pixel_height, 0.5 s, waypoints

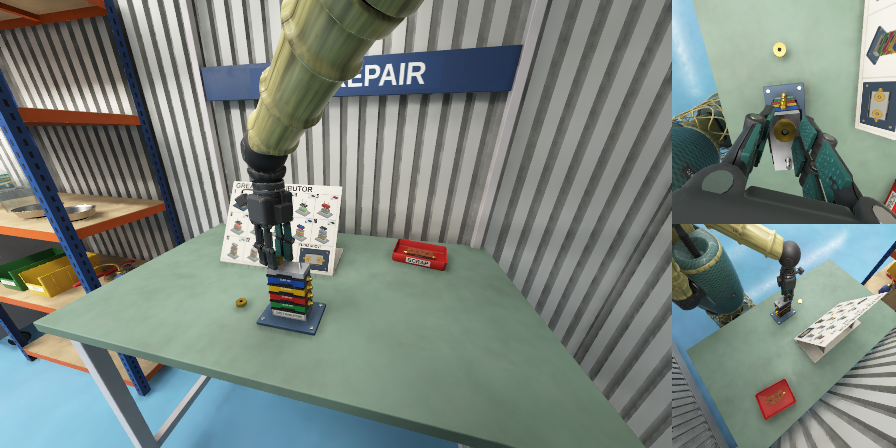R -138 261 453, 0 100 -1, 59 1 81, 34. Base. Camera 435, 0 38 93, 100 0 0

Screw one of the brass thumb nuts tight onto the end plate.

R276254174500366502500 B501500500
